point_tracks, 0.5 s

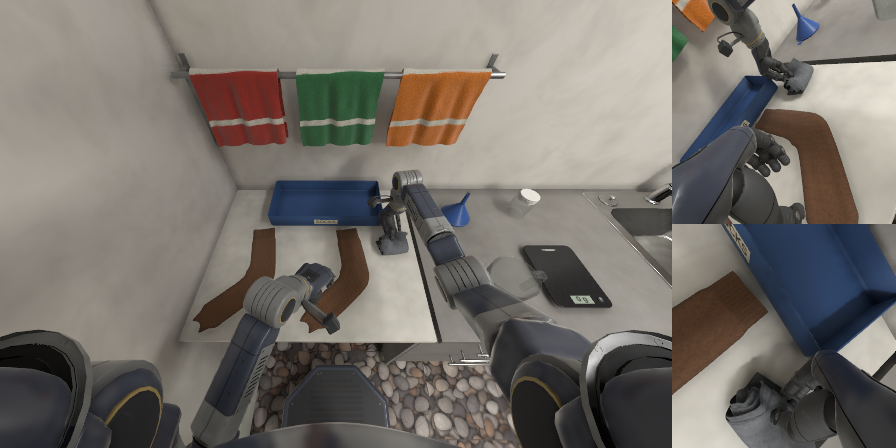R 194 43 808, 19 92 35, -29 -28 91, 3, tips 15 37 124, 16 56 126, 3 54 126, -12 47 120, -27 49 109. L -40 185 596, 0 61 79, -50 68 -53, 46, tips 15 -16 124, 21 -77 125, 4 -77 125, -12 -78 122, -28 -80 109. Base. Head 0 52. Camera 984, 0 -62 -79
0: (385.0, 203.4, 0.766)
1: (390.5, 236.1, 0.797)
2: (387.2, 233.9, 0.818)
3: (0.015, 0.037, 0.124)
4: (0.016, 0.056, 0.126)
5: (0.003, 0.054, 0.126)
6: (-0.012, 0.047, 0.120)
7: (-0.027, 0.049, 0.109)
10: (317.4, 272.7, 0.502)
11: (313.2, 303.3, 0.579)
12: (326.4, 282.2, 0.614)
13: (0.015, -0.016, 0.124)
14: (0.021, -0.077, 0.125)
15: (0.004, -0.077, 0.125)
16: (-0.012, -0.078, 0.122)
17: (-0.028, -0.080, 0.109)
base: (0.000, 0.000, 0.000)
head: (0.001, 0.906)

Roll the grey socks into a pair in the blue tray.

0: (387.0, 202.8, 0.758)
1: (391.8, 236.4, 0.790)
2: (385.1, 230.5, 0.833)
3: (0.015, 0.022, 0.124)
4: (0.021, 0.072, 0.126)
5: (0.004, 0.074, 0.125)
6: (-0.013, 0.075, 0.123)
7: (-0.029, 0.074, 0.110)
10: (317.4, 272.8, 0.502)
11: (313.2, 303.4, 0.579)
12: (326.5, 282.2, 0.614)
16: (-0.012, -0.077, 0.121)
17: (-0.027, -0.079, 0.109)
